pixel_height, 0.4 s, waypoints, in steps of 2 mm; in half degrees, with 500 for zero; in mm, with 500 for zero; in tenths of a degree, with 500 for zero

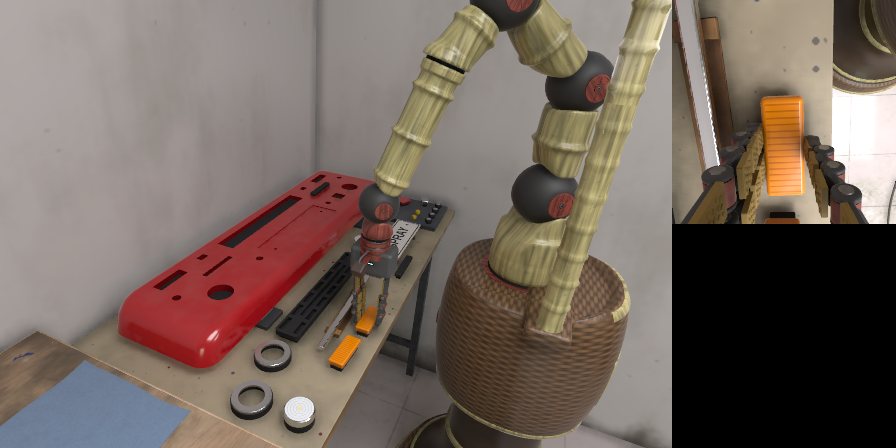R 97 636 795, 0 100 0, 90 0 -43, 33. Base. Camera 1471, 2 46 89, 100 -3 0

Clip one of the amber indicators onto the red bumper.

R368313417500500500467 B500500500
